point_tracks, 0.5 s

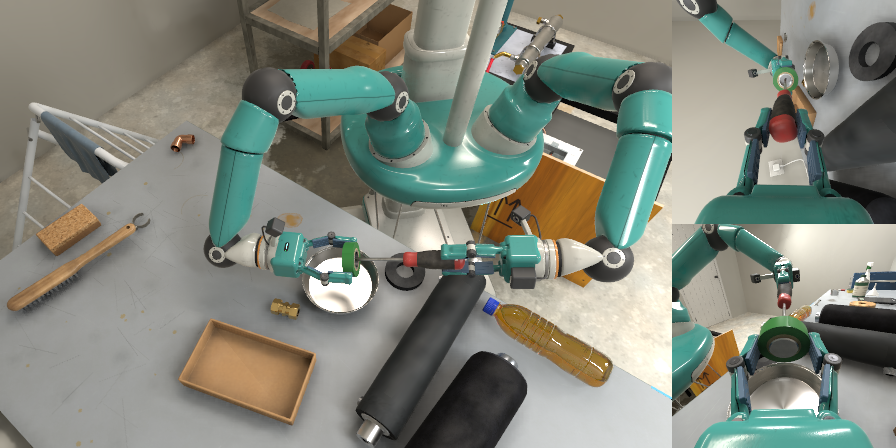R 22 65 801, 99 8 -11, -14 81 -57, 60. L 192 60 747, -97 3 26, 21 65 73, 31. Camera 814, 0 -57 -82
0: (282.1, 253.0, 0.814)
1: (349.8, 240.6, 0.823)
2: (344.5, 278.9, 0.778)
10: (526.5, 258.5, 0.717)
11: (449.9, 267.7, 0.766)
12: (449.1, 249.7, 0.728)

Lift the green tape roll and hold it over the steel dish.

0: (287.1, 253.3, 0.812)
1: (354.6, 242.4, 0.818)
2: (350.5, 276.3, 0.778)
10: (517.5, 257.8, 0.722)
11: (441.6, 261.4, 0.760)
12: (441.2, 254.3, 0.745)
